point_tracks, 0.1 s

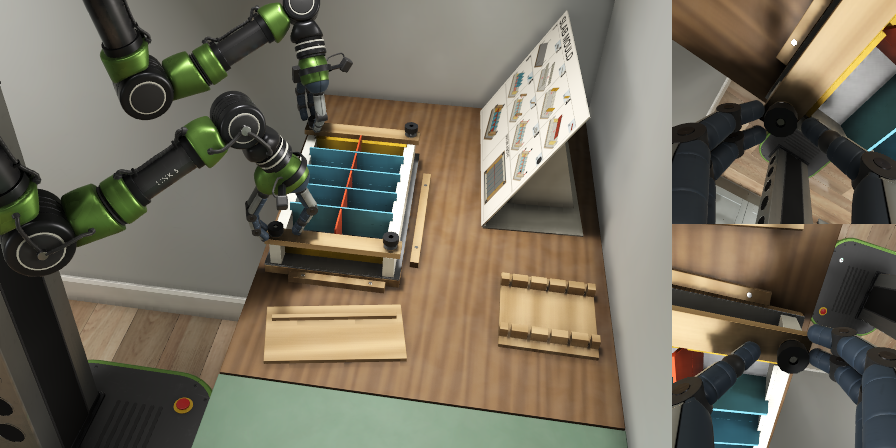R -97 7 1349, -7 77 64, -99 5 -16, 40, tips 0 -29 146, 12 28 147, -12 28 147. L -48 -219 1617, -2 72 69, 35 66 -67, 30, tips 0 24 145, 12 -25 147, -12 -22 146. Base. Camera 1833, 0 -76 -64
0: (280.8, 171.3, 1.273)
1: (296.3, 226.3, 1.354)
2: (262.1, 228.0, 1.344)
3: (0.000, -0.029, 0.146)
4: (0.012, 0.028, 0.147)
5: (-0.012, 0.028, 0.147)
10: (312.1, 68.8, 1.533)
11: (316.1, 125.0, 1.600)
12: (308.2, 111.5, 1.633)
13: (0.000, 0.024, 0.145)
14: (0.012, -0.025, 0.147)
15: (-0.012, -0.022, 0.146)
base: (0.000, 0.000, 0.000)

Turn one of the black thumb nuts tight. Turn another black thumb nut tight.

0: (280.7, 171.3, 1.273)
1: (296.4, 226.3, 1.354)
2: (262.0, 228.0, 1.344)
10: (315.1, 66.5, 1.536)
11: (322.6, 121.7, 1.606)
12: (303.9, 111.4, 1.630)
13: (0.000, 0.025, 0.145)
15: (-0.012, -0.024, 0.146)
